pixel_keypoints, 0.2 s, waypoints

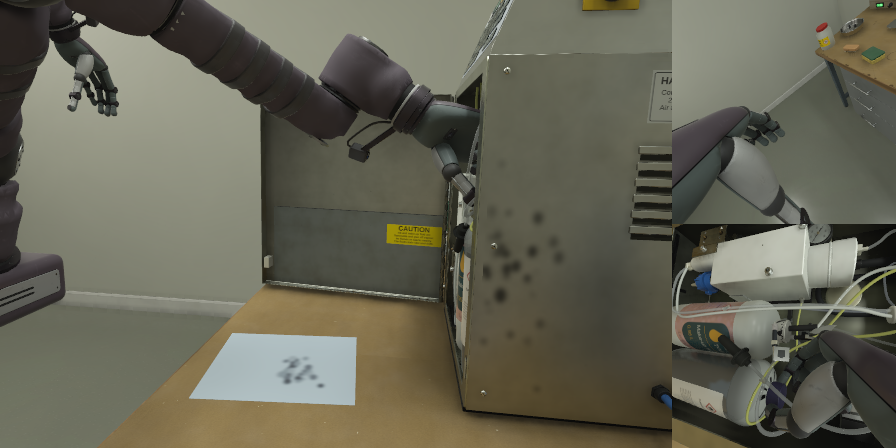R 198 -20 583, 38 79 -47, 84 -8 54, 14, tips 15 21 139, 15 64 141, 7 35 80, -9 32 70, -23 32 62. L -536 -255 1062, -2 98 17, -16 17 -97, 114, tips 15 24 137, 21 -109 141, 4 -109 141, -13 -110 136, -28 -111 118. Camera 309, 2 -99 -17

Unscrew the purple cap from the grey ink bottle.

R615370501657475508668474495t504545481i507454473m500500496r500500497l500501498 L254242500237323500276329500
